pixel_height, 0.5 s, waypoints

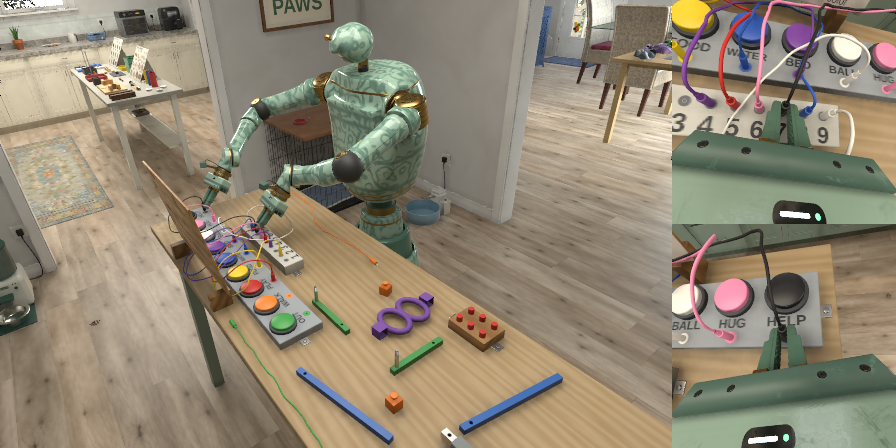R -556 783 1542, -50 71 -50, -71 0 70, 11. L -316 770 1332, -61 71 -35, -50 0 86, 11. Base. Camera 836, -3 50 86, 100 6 0

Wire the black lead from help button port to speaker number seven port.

R206207037500500500489 L258229050500500499489 B500500500
